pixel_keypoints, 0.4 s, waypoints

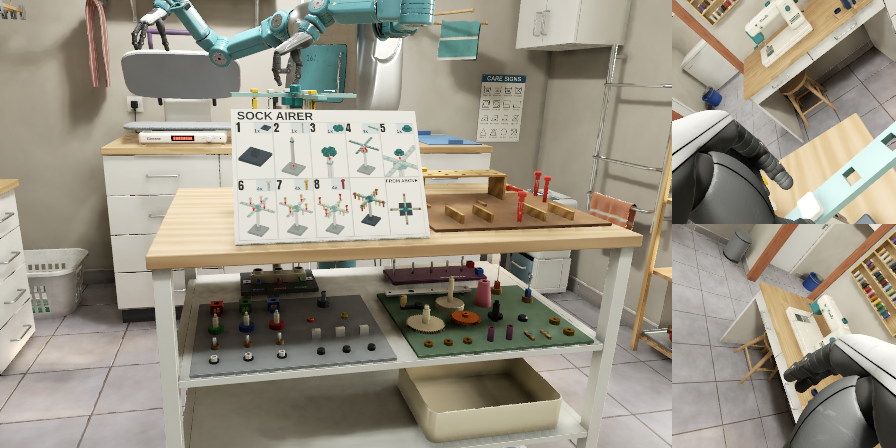R -655 -633 1824, -2 96 27, -59 21 -78, 96, tips 15 -12 123, 21 106 124, 4 106 125. L -142 -417 1486, -2 96 27, 91 -10 41, 18, tips 15 -23 124, 15 -70 126, 6 -43 74. Base. Camera 1208, 2 -96 -27

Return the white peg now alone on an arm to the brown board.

R315182500 L451232505458296506443296504t500500500i500500500m500500500 B500500500
